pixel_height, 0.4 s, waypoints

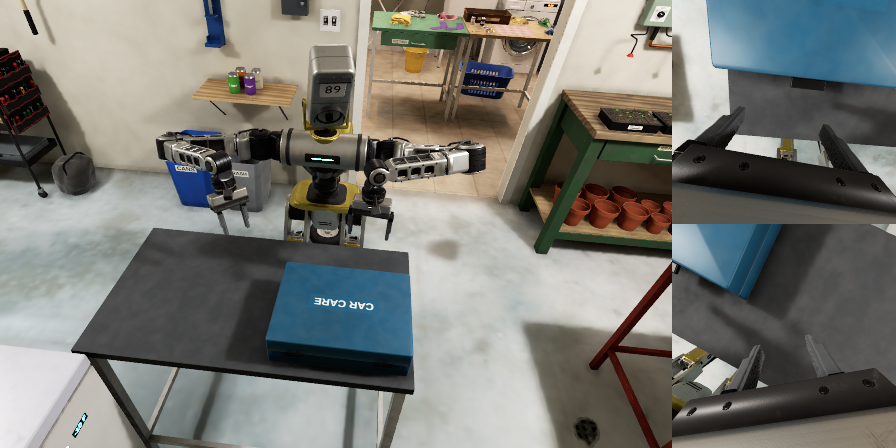R -279 847 962, 19 94 -28, -83 0 -56, 58. L 130 836 941, -2 100 -9, -97 0 22, 104. Base. Camera 1040, 2 65 76, 100 -4 0

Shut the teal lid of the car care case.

R235226193 L371230212502502500500
